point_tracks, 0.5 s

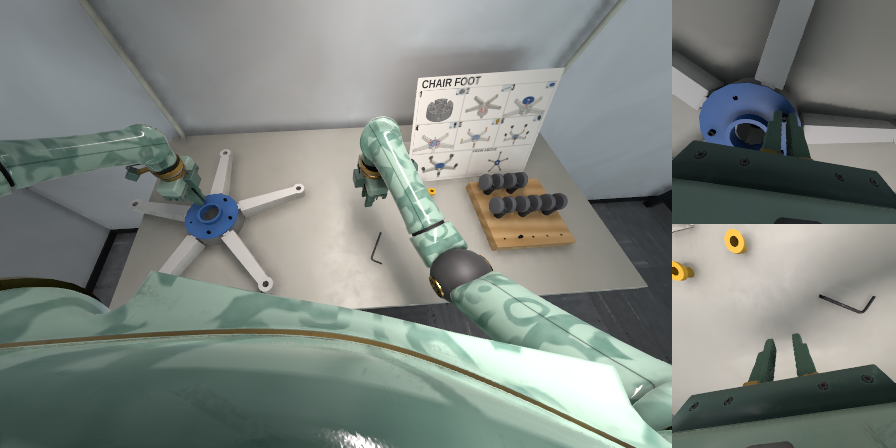R 87 -73 629, -1 46 89, 18 88 -45, 24. L -401 -72 658, 0 46 89, 3 -89 46, 8. Base. Camera 617, 0 -46 -89
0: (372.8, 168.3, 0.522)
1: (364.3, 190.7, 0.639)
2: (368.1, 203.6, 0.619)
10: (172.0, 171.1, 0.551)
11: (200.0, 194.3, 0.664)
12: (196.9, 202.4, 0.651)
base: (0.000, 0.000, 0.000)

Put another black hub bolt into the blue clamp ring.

10: (172.2, 171.9, 0.552)
11: (202.0, 197.9, 0.660)
12: (195.0, 200.0, 0.657)
